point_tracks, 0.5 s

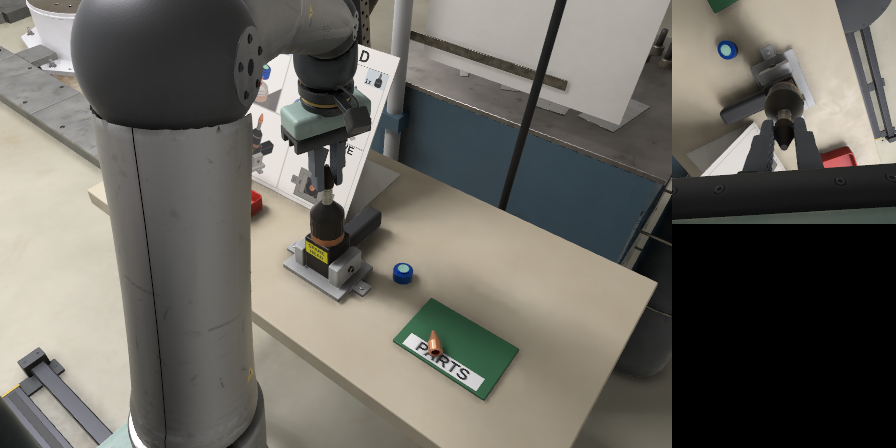R -13 -65 782, 0 74 68, -86 34 -38, 19. Camera 674, 0 -73 -68
0: (325.1, 102.3, 0.701)
1: (337.9, 173.0, 0.789)
2: (314.2, 181.6, 0.775)

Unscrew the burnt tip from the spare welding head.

0: (325.2, 102.6, 0.700)
1: (325.0, 173.0, 0.789)
2: (326.4, 181.9, 0.774)
